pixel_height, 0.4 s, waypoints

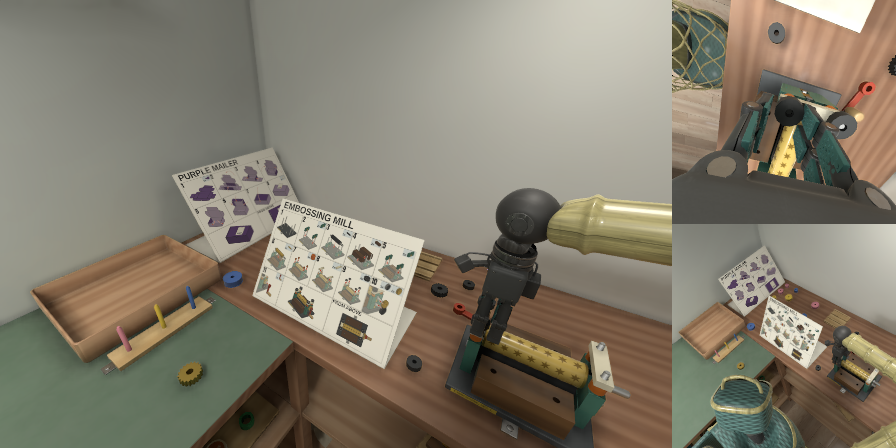R 296 433 406, -1 100 1, 56 0 83, 39. Base. Camera 596, 0 47 88, 100 0 0

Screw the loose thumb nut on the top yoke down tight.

R486317164500500500500 B500500500
